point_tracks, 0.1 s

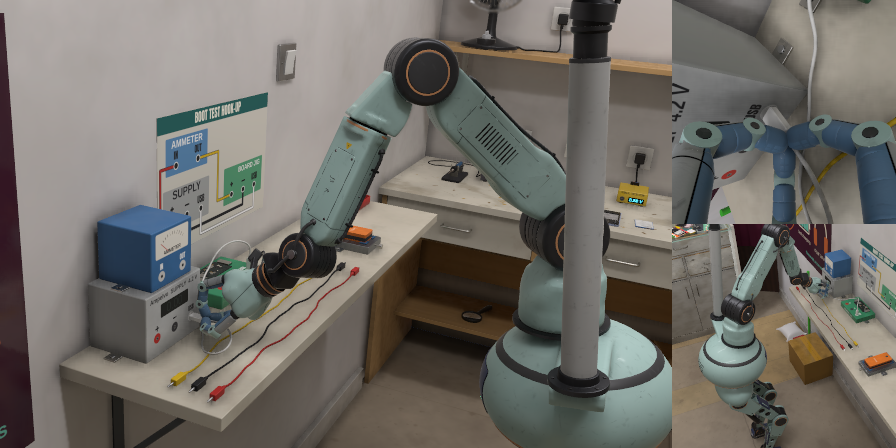R -238 170 1313, -76 47 45, 54 84 4, 1, tips 0 -5 130, 9 6 132, -9 6 133. Base. Camera 644, 7 -94 -33
0: (250.3, 289.1, 1.259)
1: (199.8, 312.7, 1.312)
2: (206.2, 322.7, 1.313)
3: (0.000, -0.005, 0.130)
4: (0.009, 0.006, 0.132)
5: (-0.009, 0.006, 0.133)
base: (0.000, 0.000, 0.000)

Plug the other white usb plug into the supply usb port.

0: (251.2, 290.1, 1.258)
1: (200.7, 313.8, 1.312)
2: (206.9, 323.3, 1.312)
3: (0.000, -0.004, 0.129)
4: (0.001, 0.001, 0.127)
5: (-0.001, 0.001, 0.127)
